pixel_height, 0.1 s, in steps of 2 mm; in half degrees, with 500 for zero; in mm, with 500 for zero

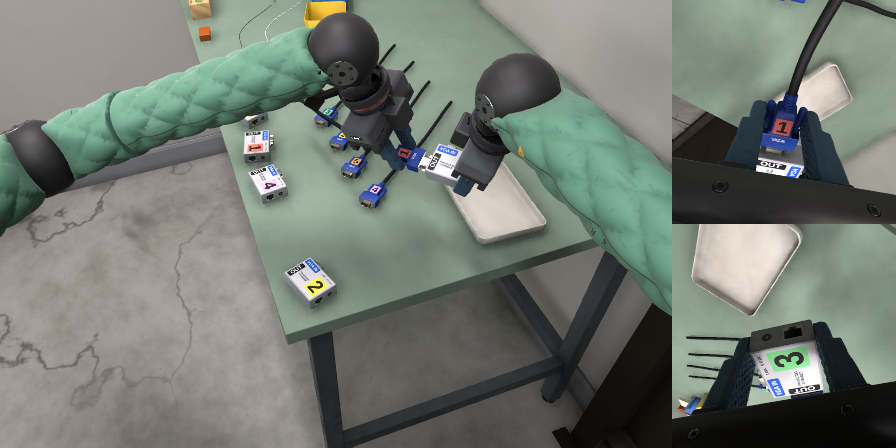R 165 538 599, -6 90 43, -50 34 -79, 49. L 70 537 649, 38 91 15, 48 -34 81, 30. Camera 1495, -4 73 68, 100 5 0

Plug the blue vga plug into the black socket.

R466170478501500501490 L405152479500501499490
